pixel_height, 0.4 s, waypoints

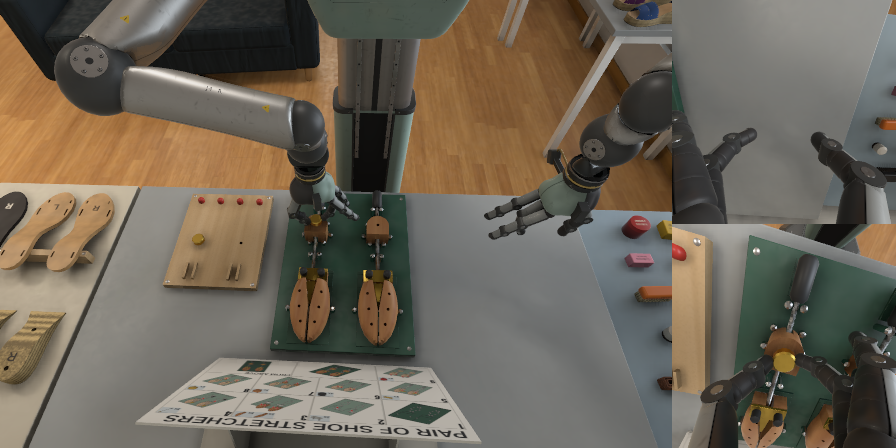R -63 713 509, 0 100 0, 96 0 27, 22, tips 0 -21 145, 23 79 145, 0 19 146, -23 87 141. L 390 638 420, 0 100 0, 100 0 -3, 62, tips 0 41 145, 23 -102 129, 0 -39 146, -23 -102 129. Base. Camera 775, -2 82 57, 100 2 0

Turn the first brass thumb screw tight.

R315217063500601500485t500512496i500501500m500482493r500503498 L542228138500501500501t500500500i500500500m500501500r500501501 B500500500
